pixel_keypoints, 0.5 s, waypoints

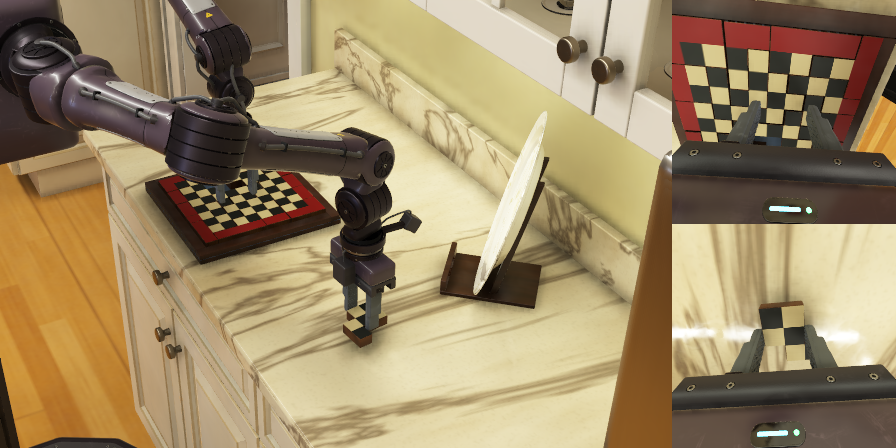R 40 140 1684, 0 83 56, 57 46 -68, 46. L -183 -61 1954, 0 83 55, -88 26 -40, 53. Base. Camera 1096, 0 -83 -55

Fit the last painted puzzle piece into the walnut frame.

R490465532477548526503566536 L414309544 B500500500
